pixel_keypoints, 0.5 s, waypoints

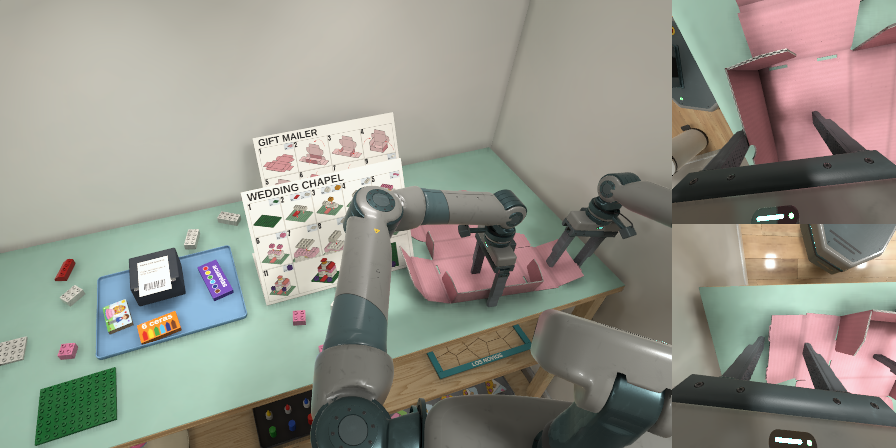R 621 102 1259, -16 72 67, -98 -3 -21, 72. L 388 161 1217, 2 75 66, -13 -65 75, 103. Base. Camera 987, -1 -72 -70

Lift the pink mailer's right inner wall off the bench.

R741503513733550512704550511 L653544509636568509655622502 B500500500
